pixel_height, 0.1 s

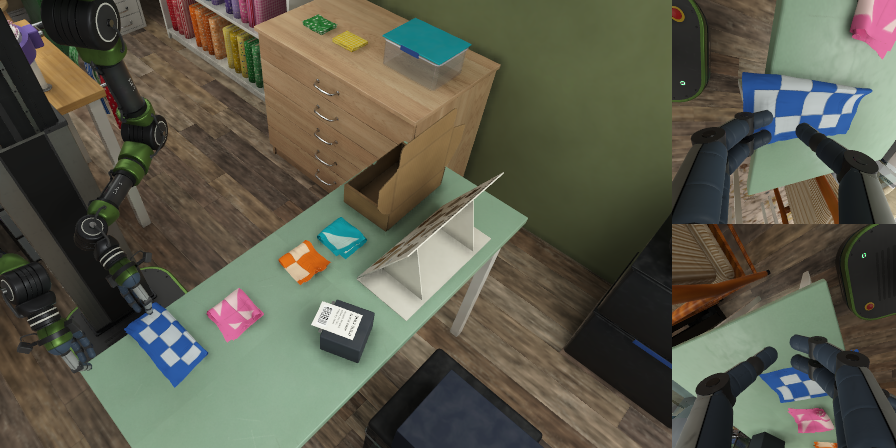R -565 1099 489, 23 97 -8, -40 17 90, 13, tips 0 -15 145, 12 15 147, -12 14 146. L -482 1140 657, 26 92 -30, 74 -39 -55, 24, tips 0 21 146, 12 -20 147, -12 -20 147. Base. Camera 1204, 2 77 64, 100 -2 0

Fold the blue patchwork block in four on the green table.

R085359104500500500501t500499500i500500500m500501500 L134303058492495485502t500502500i500498500m500498500 B500500500
